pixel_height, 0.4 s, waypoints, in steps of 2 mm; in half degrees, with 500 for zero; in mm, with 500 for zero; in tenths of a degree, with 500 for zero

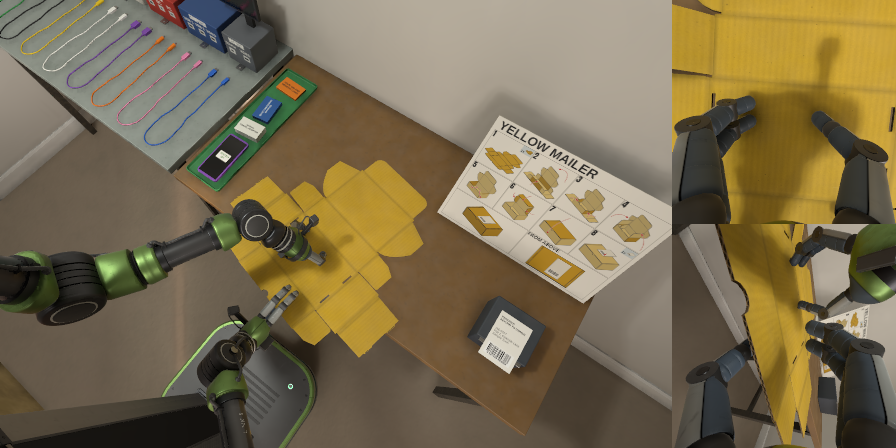R -137 938 183, 57 30 76, 30 -94 14, 47, tips 0 -33 145, 12 31 146, -12 32 147. L -77 935 325, 29 90 32, 65 6 -76, 62, tips 0 40 145, 12 -39 146, -12 -39 147. Base. Camera 1757, -1 93 38, 100 2 0

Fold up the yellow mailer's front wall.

R288307425497501511501t500500500i500500500m500500500 L311244406500500502512t500511501i500499500m500498501 B500500500
